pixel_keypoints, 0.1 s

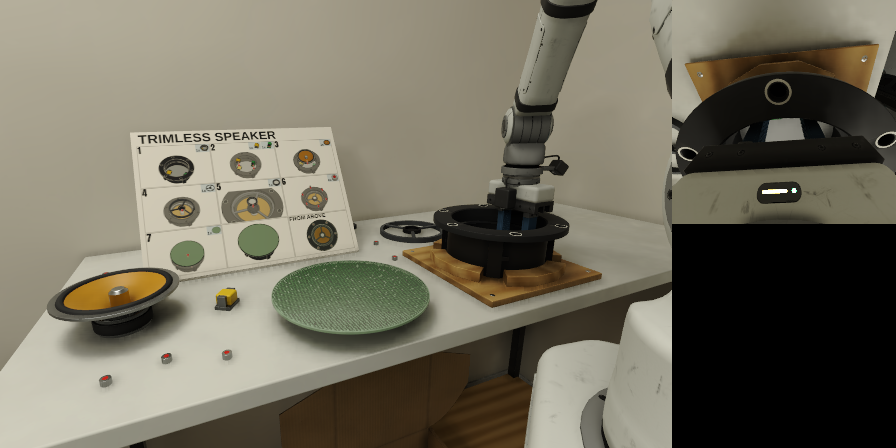R 349 39 710, 3 96 26, 38 23 -90, 43. Camera 276, -2 -96 -27

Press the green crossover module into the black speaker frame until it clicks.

R682441502665526496687537508
